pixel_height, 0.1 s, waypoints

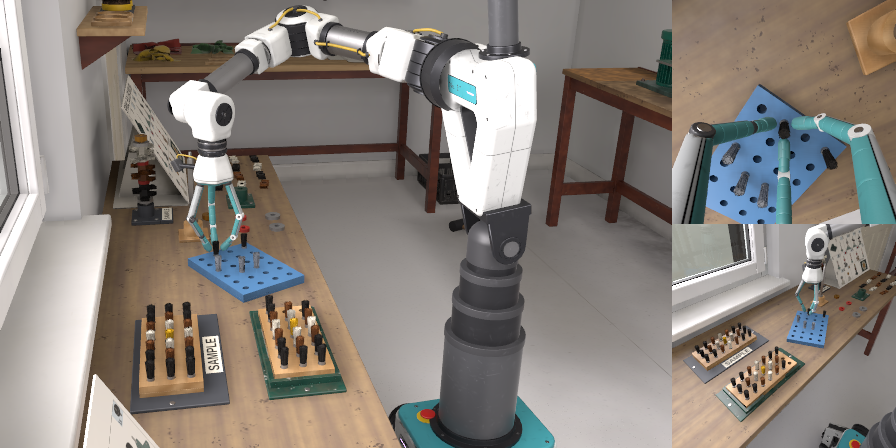R -244 655 1523, 0 100 0, 71 0 71, 21, tips 0 -17 200, 15 9 200, -15 9 200. Base. Camera 700, 1 37 93, 100 -2 0

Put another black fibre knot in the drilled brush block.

R215243045500500500489t500505500i495497500m505497500 B500500500
